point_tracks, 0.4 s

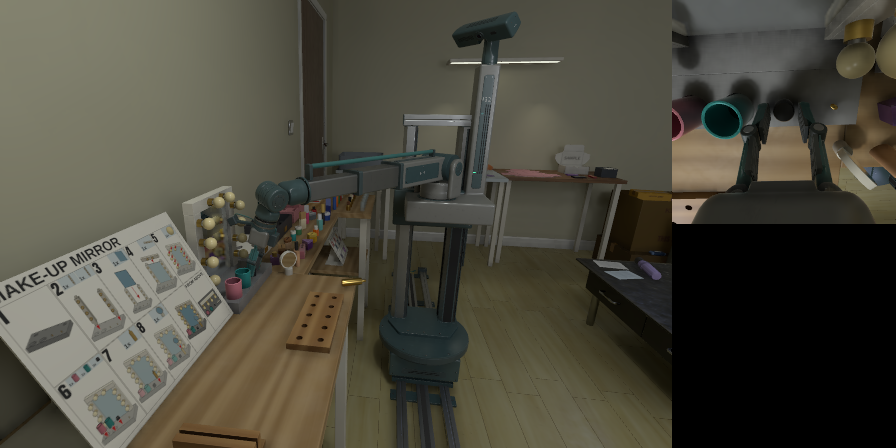R -244 129 1049, -30 90 32, 16 -29 95, 35. Base. Camera 492, 1 -96 -29
0: (261.7, 230.4, 1.011)
1: (248.5, 270.6, 1.024)
2: (255.4, 263.1, 1.075)
base: (0.000, 0.000, 0.000)

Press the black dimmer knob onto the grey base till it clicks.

0: (254.3, 220.3, 1.005)
1: (244.9, 262.0, 1.017)
2: (252.0, 254.9, 1.069)
